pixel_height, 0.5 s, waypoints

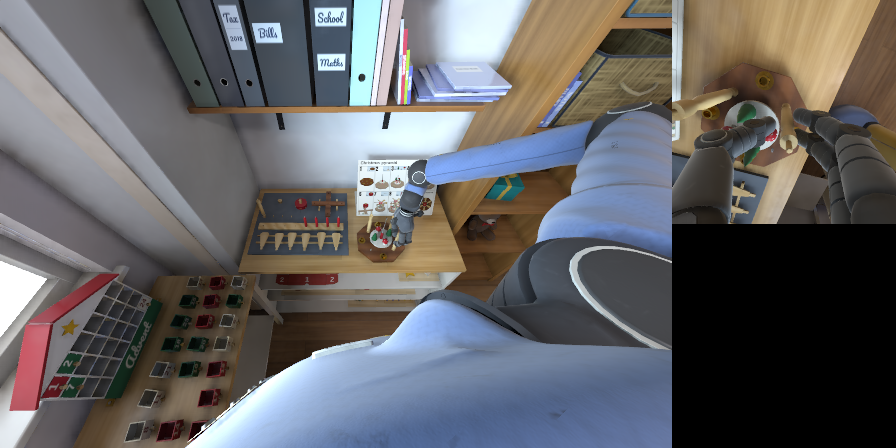R 275 856 559, 1 100 0, 25 0 -97, 20, tips 0 -22 176, 15 21 178, -15 20 178. Base. Head -23 53. Camera 979, 0 80 60, 100 0 0

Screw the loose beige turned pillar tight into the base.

R396237123499388500501t500500500i500500500m500500501 B500500500 E501500
